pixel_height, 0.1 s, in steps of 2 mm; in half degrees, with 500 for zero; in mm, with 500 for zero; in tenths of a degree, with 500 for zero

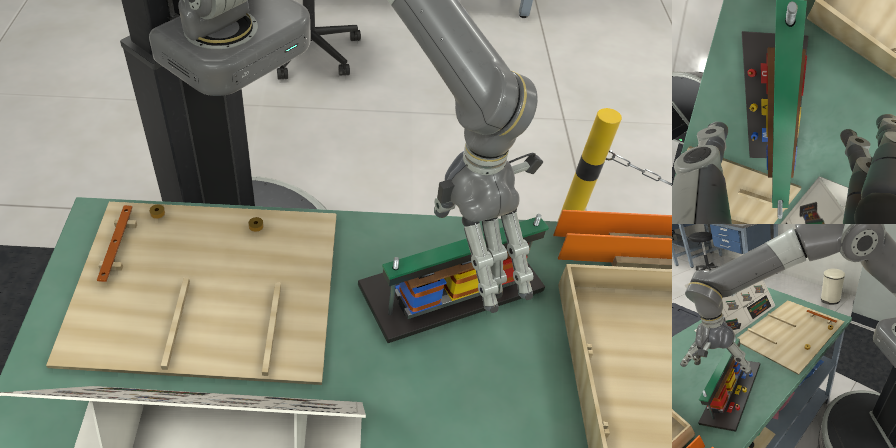R 217 849 713, 2 100 -2, 36 -3 -93, 152, tips 0 -90 177, 30 119 161, 0 90 178, -30 123 158. Base. Camera 1795, 1 75 66, 100 -1 0

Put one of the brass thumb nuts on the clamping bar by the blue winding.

R468240476500500500500t500497499i500505496m500501500r500501499 B500500500
